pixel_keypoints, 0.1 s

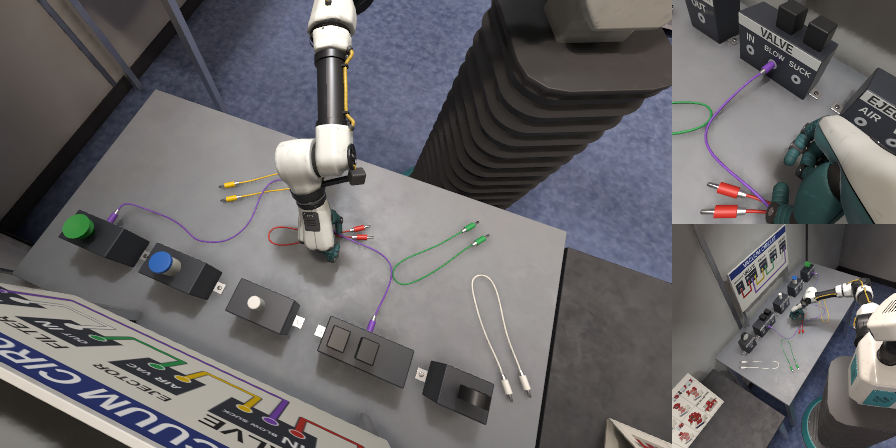R 7 34 690, 36 21 91, -12 98 -18, 10, tips 17 29 106, 17 65 108, 7 43 74, -10 41 66, -22 39 59. Base. Camera 718, 0 -35 -94

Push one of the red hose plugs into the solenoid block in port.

R479488532499498530500520523t500499500i500500500m500500500r500500499l500500500 B500500500
